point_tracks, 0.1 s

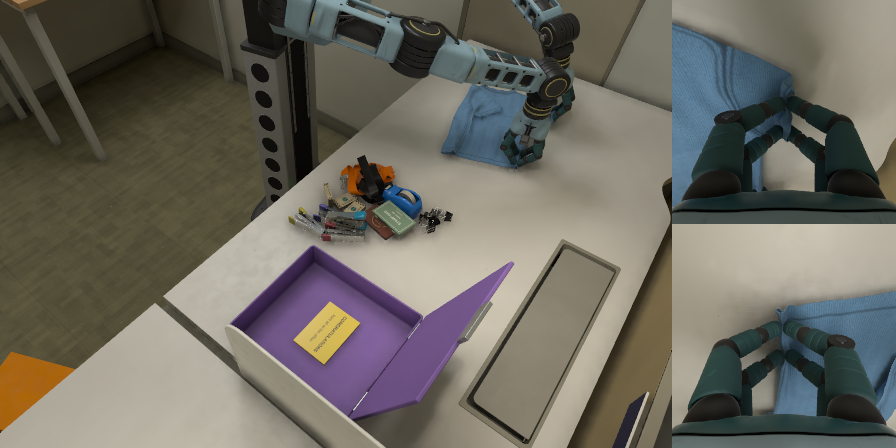R 449 -165 1178, 0 64 77, -89 -35 29, 0, tips 18 -9 128, 19 7 128, -19 9 128, -19 -7 128. L 572 -293 1264, 23 71 67, 86 17 -48, 0, tips 19 9 129, 19 -6 128, -19 -7 129, -19 6 129. Base. Camera 1563, 0 -64 -77
0: (532.7, 116.4, 1.086)
1: (521.4, 157.1, 1.176)
2: (513.3, 154.6, 1.181)
3: (0.018, -0.009, 0.128)
4: (0.019, 0.007, 0.128)
5: (-0.019, 0.009, 0.128)
6: (-0.019, -0.007, 0.128)
10: (554.8, 70.2, 1.184)
11: (555.5, 112.2, 1.259)
12: (547.4, 111.8, 1.269)
13: (0.019, 0.009, 0.129)
14: (0.019, -0.006, 0.128)
15: (-0.019, -0.007, 0.129)
16: (-0.019, 0.006, 0.129)
base: (0.000, 0.000, 0.000)

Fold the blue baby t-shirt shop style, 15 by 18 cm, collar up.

0: (532.0, 115.1, 1.085)
1: (521.6, 156.2, 1.173)
2: (513.4, 153.8, 1.179)
3: (0.018, 0.014, 0.114)
4: (0.019, -0.027, 0.102)
5: (-0.019, -0.026, 0.102)
6: (-0.019, 0.027, 0.102)
10: (555.1, 67.0, 1.179)
11: (556.3, 109.4, 1.254)
12: (548.1, 109.1, 1.263)
13: (0.019, -0.016, 0.113)
14: (0.019, 0.028, 0.101)
15: (-0.019, 0.028, 0.100)
16: (-0.019, -0.029, 0.100)
